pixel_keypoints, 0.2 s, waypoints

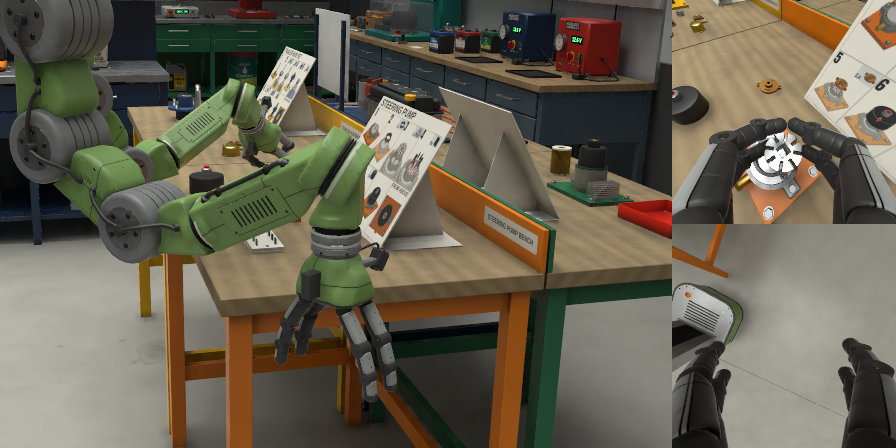R -2 176 1127, -1 96 28, 74 20 -64, 126, tips 18 -74 147, 18 74 147, -18 74 147, -18 -74 147. L -142 -151 2132, 26 43 87, 93 12 -34, 0, tips 18 11 141, 18 -5 139, -18 -28 146, -18 28 146. Base. Camera 589, 2 -96 -28

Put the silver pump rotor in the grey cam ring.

R499574500455686500543739500 L417371508436410508431409507t500500500i500501500m500525491r500474491 B500500500
